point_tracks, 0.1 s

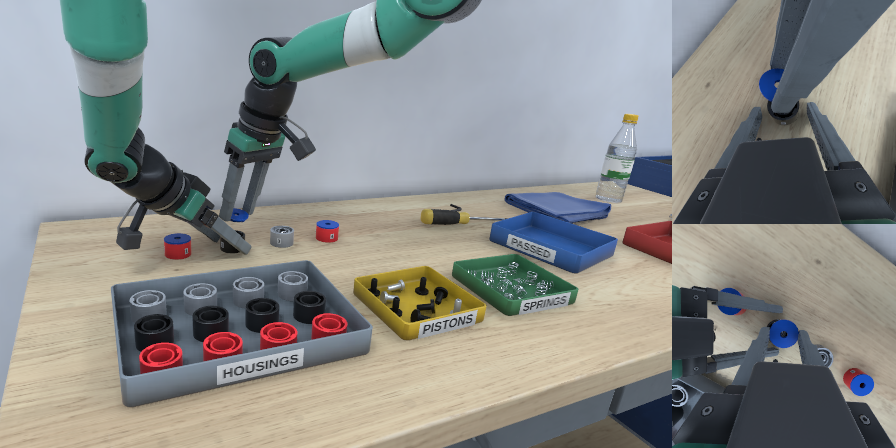R -157 -23 792, -32 81 49, 60 -22 77, 38. L -173 27 796, 39 48 79, 79 26 -55, 60. Base. Camera 328, 7 -94 -34
0: (255.0, 141.3, 0.734)
1: (222.8, 212.1, 0.770)
2: (250.0, 204.8, 0.815)
10: (179.3, 201.3, 0.702)
11: (244.3, 246.5, 0.774)
12: (210.8, 232.9, 0.818)
base: (0.000, 0.000, 0.000)

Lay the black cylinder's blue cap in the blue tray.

0: (278.8, 129.4, 0.759)
1: (250.7, 192.1, 0.816)
2: (260.4, 190.4, 0.831)
10: (179.7, 201.2, 0.702)
11: (244.5, 246.4, 0.775)
12: (211.0, 232.8, 0.819)
